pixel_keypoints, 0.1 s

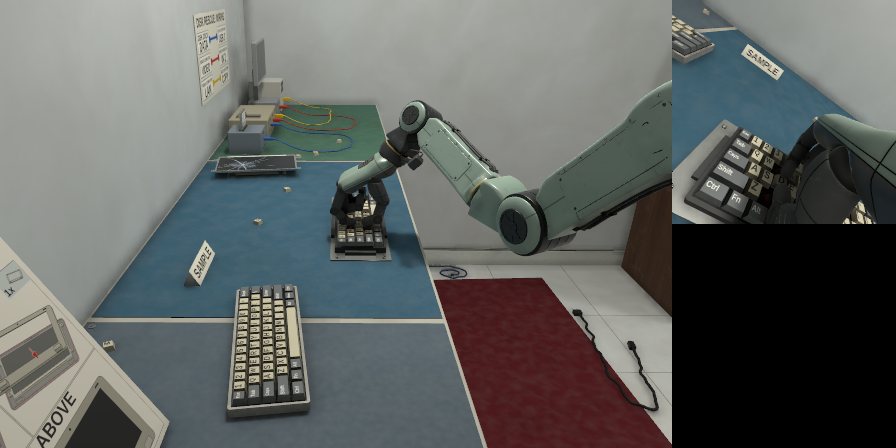R 48 4 1172, 0 91 41, -100 -4 8, 3, tips 23 39 129, 25 69 131, 8 53 79, -13 51 70. Base. Camera 505, 0 -91 -41

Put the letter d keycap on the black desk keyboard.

R522424500528502500515501500t500499500i500501500m500500500r500500499 B500500500
